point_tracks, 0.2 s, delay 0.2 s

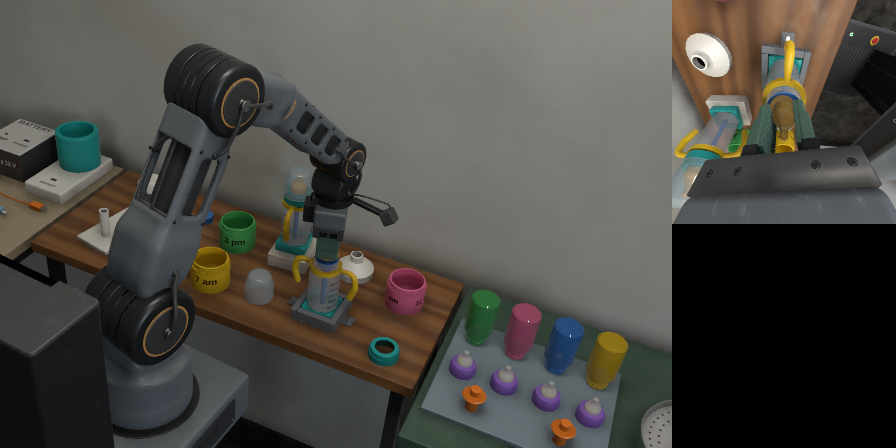R -14 40 1374, -9 81 58, -10 57 -82, 24. Base. Camera 980, 9 -81 -58
0: (333.2, 189.1, 1.305)
1: (328.3, 238.5, 1.392)
2: (325.5, 253.2, 1.356)
base: (0.000, 0.000, 0.000)

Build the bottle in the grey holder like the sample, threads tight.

0: (333.2, 189.1, 1.305)
1: (329.0, 234.3, 1.403)
2: (324.6, 257.7, 1.345)
